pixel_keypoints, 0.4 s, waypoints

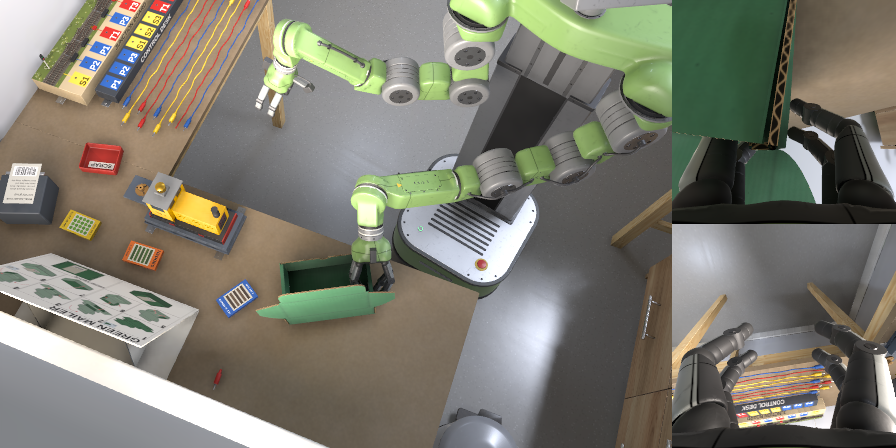R -168 -337 1595, -27 36 89, -42 79 -45, 68, tips 18 -42 147, 18 42 146, -18 42 146, -18 -42 146. L 86 165 1446, 3 92 39, 100 -5 4, 10, tips 19 13 144, 18 -13 145, -18 -13 144, -18 12 143. Base. Camera 2281, 2 -38 -92

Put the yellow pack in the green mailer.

R446272500446293501428330498t500500500i500500500m500500500r500500500 L548512453559572470537577467t500512501i500488502m500488501r500512503 B500500500
